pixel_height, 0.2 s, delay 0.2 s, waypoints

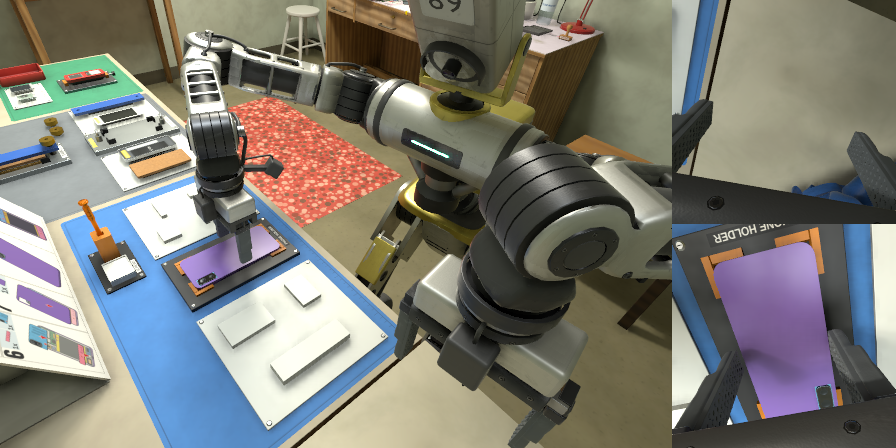R -159 484 490, 0 100 0, 64 0 -77, 70. L 126 346 171, 0 100 0, 73 0 -68, 110. Base. Camera 523, 3 66 75, 100 -4 0

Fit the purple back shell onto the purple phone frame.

R240220075500501500515 L457385176 B500500500
